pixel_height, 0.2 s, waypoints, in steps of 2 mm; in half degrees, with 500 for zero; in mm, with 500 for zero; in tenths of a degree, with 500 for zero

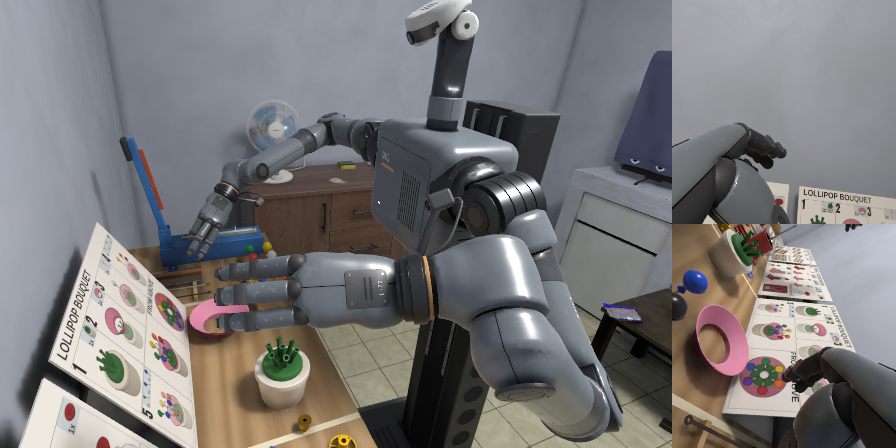R -320 486 874, -49 85 -20, 8 -18 -98, 96, tips 17 -13 122, 29 106 123, 6 107 125, -13 40 67. L -52 241 352, -65 52 55, 75 33 57, 96, tips 17 13 122, 29 -106 123, 6 -107 125, -18 -107 121. Base. Camera 1415, 2 42 91, 100 -5 0

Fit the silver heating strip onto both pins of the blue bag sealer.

R196247461501498497500t500504502i500496501m500495500r500500500 L276284587
